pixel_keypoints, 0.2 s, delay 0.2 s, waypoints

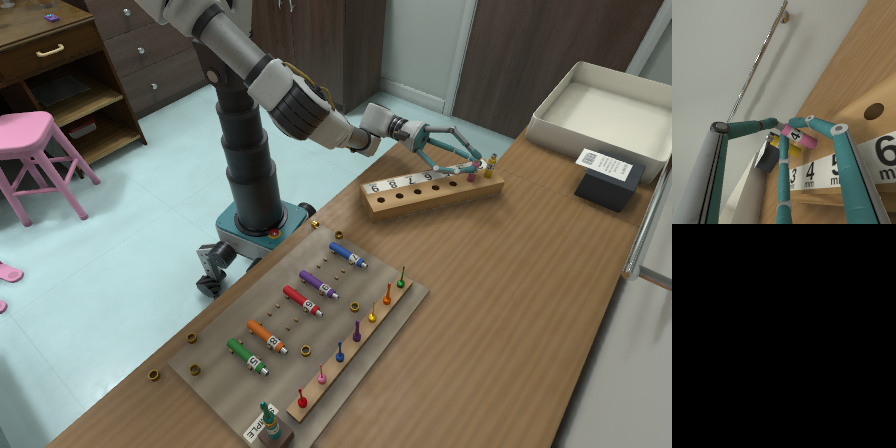R 335 -149 975, 77 47 -44, 1 67 74, 19, tips 0 -17 199, 13 7 200, -13 7 201. Base. Camera 724, -1 -67 -74

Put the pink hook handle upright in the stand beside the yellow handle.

R594378499640393494634419505t500494500i508505500m492505500 B500500500
